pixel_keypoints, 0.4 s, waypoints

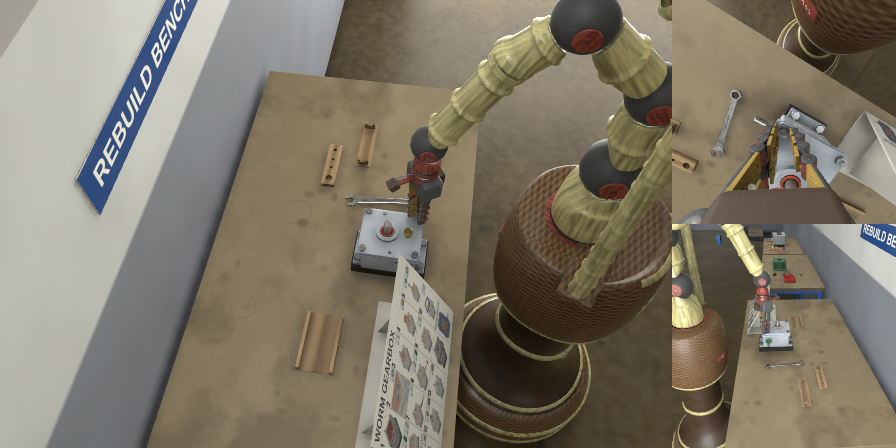R 211 -25 1558, 3 53 85, 37 78 -51, 18. Base. Camera 1465, -4 -53 -85

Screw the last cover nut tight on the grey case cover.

R586443500580478497583488502 B500500500
